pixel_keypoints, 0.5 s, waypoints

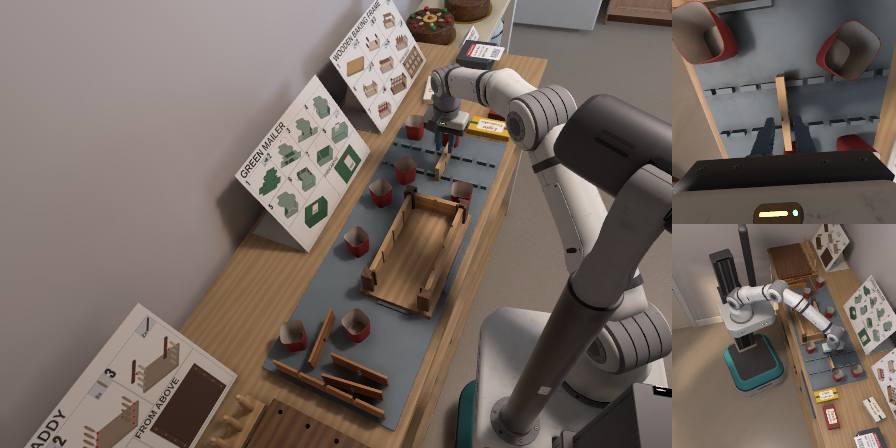R 311 -221 1302, 15 60 78, -87 -30 40, 25. Base. Camera 1033, -15 -60 -79

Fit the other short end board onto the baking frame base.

R608334503614386503599381502
